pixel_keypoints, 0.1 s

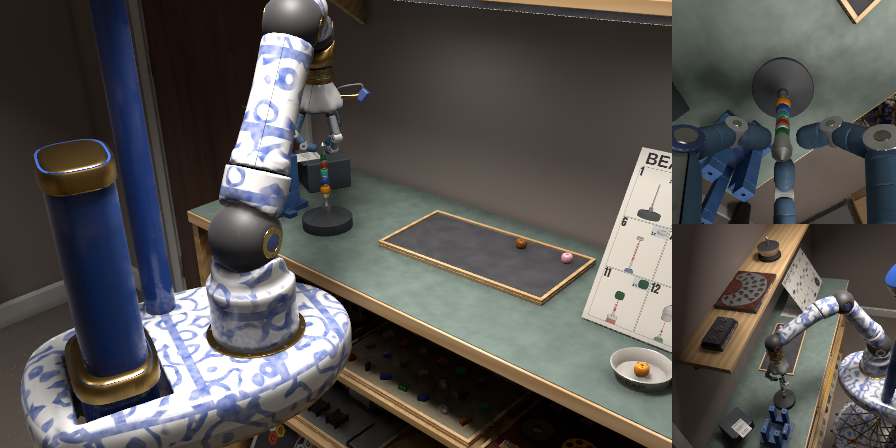R -26 -155 1577, 6 91 42, -49 39 -78, 25, tips 0 -20 132, 18 10 133, -17 11 133. Base. Camera 694, -5 -91 -42

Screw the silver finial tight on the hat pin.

R483307500491386499483393502t500504501i496498500m504498500 B500500500
